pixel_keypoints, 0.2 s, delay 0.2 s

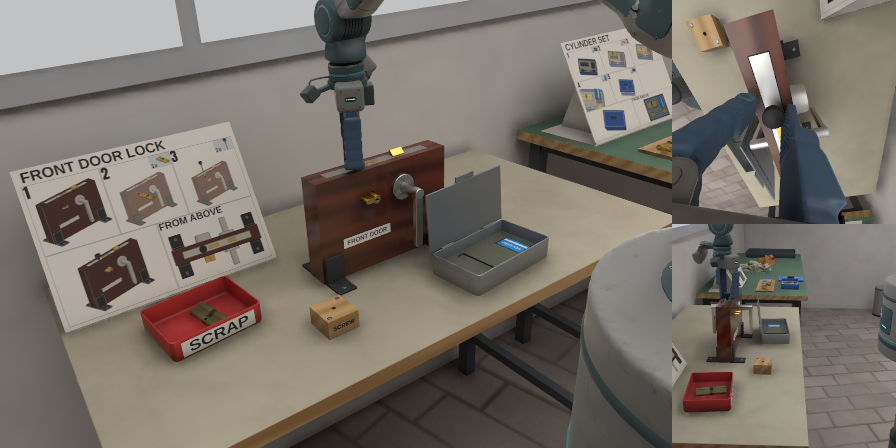R 31 -124 1096, 8 89 44, -5 -44 90, 34. Camera 1379, -7 -89 -44

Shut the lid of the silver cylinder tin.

R517269486521374484518359489
